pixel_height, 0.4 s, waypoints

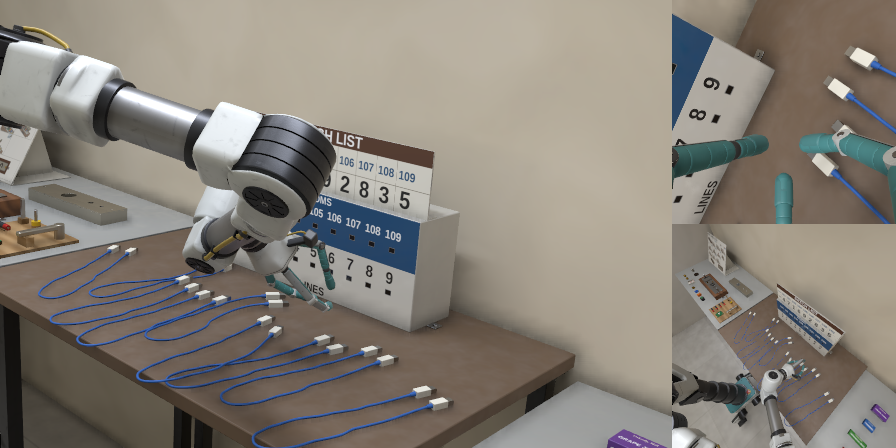R 15 547 1444, 55 65 52, -47 76 -45, 30, tips 0 -21 200, 19 11 199, -18 11 199. Base. Camera 646, 2 28 96, 100 -7 0

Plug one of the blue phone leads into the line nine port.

R318326035494499506501t500501500i499500500m501500500 B500500500
